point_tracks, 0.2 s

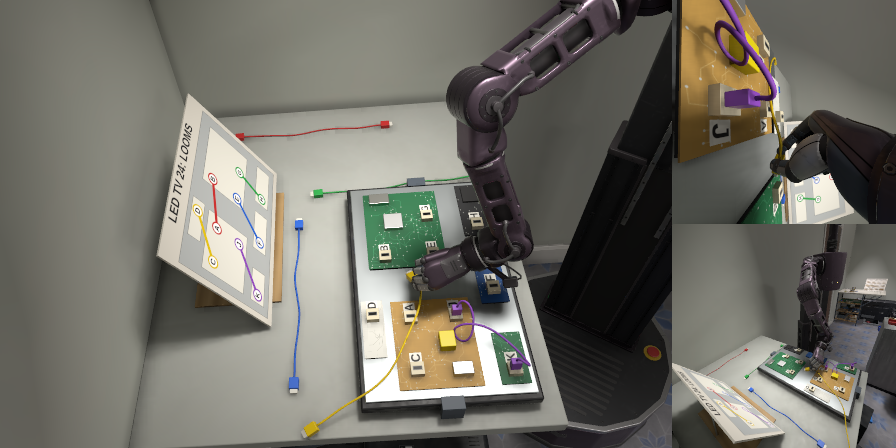R 162 109 1132, -43 18 88, -78 41 -47, 2, tips 13 29 104, 13 50 105, 6 37 54, -8 35 48, -18 35 44. Base. Camera 1040, -6 -62 -78
0: (457.7, 273.0, 1.026)
1: (423.2, 277.2, 1.137)
2: (415.1, 282.3, 1.127)
3: (0.013, 0.029, 0.104)
4: (0.013, 0.050, 0.105)
5: (0.006, 0.037, 0.054)
6: (-0.008, 0.035, 0.048)
7: (-0.018, 0.035, 0.044)
base: (0.000, 0.000, 0.000)

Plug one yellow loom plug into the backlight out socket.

0: (456.5, 270.8, 1.022)
1: (423.1, 276.2, 1.133)
2: (415.5, 280.9, 1.124)
3: (0.013, 0.036, 0.102)
4: (0.015, 0.042, 0.102)
7: (-0.018, 0.034, 0.044)
